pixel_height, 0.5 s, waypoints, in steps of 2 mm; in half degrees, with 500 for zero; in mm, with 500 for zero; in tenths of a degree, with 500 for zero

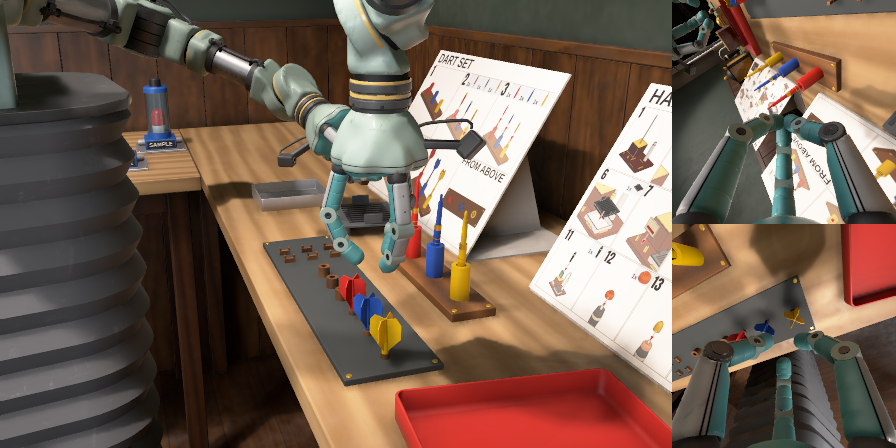R 41 260 671, 0 100 1, -60 1 -80, 27, tips 0 -22 146, 19 10 147, -19 11 147. L 57 257 1004, 57 38 -73, -23 93 30, 0, tips 0 8 146, 6 -4 147, -7 -4 147. Base. Camera 1164, 0 32 95, 100 1 0

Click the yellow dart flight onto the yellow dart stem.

R380287435498453499501t500500501i500500500m500500500 L374167453500500500500t500496498i494503497m505502497 B500500499
